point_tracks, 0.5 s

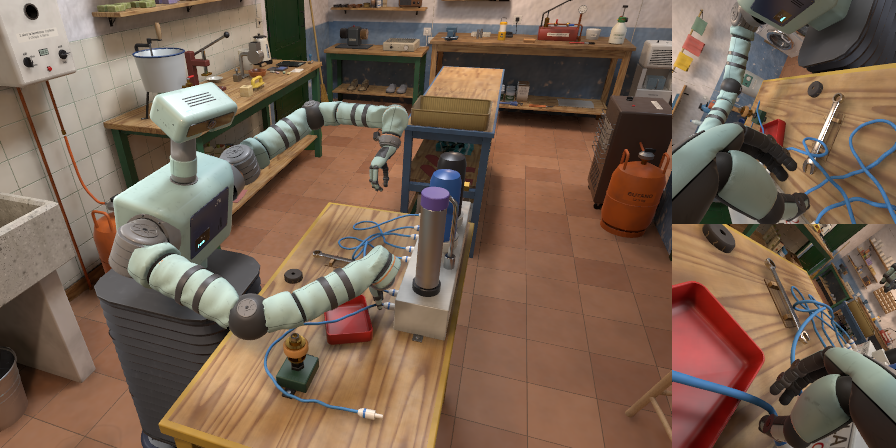R 108 194 1159, 15 85 50, 0 -51 86, 20, tips 13 23 104, 21 57 106, 6 56 105. L 137 -115 1381, 18 91 38, 62 -40 67, 22, tips 13 -22 104, 20 -57 105, 5 -57 105. Base. Camera 1662, -2 -86 -50
0: (372.6, 261.5, 1.099)
1: (378.7, 305.6, 1.141)
2: (377.4, 295.2, 1.176)
3: (0.013, 0.023, 0.104)
4: (0.021, 0.057, 0.106)
5: (0.006, 0.056, 0.105)
10: (375.1, 145.6, 1.335)
11: (384.9, 182.2, 1.395)
12: (377.1, 187.1, 1.367)
13: (0.013, -0.022, 0.104)
14: (0.020, -0.057, 0.105)
15: (0.005, -0.057, 0.105)
base: (0.000, 0.000, 0.000)

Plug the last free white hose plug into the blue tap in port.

0: (372.0, 258.1, 1.095)
1: (378.2, 302.8, 1.136)
2: (376.9, 291.9, 1.173)
3: (0.013, 0.021, 0.104)
4: (0.020, 0.057, 0.105)
5: (0.005, 0.057, 0.105)
10: (375.1, 145.6, 1.336)
11: (384.9, 182.2, 1.395)
12: (377.1, 187.1, 1.367)
13: (0.013, -0.021, 0.104)
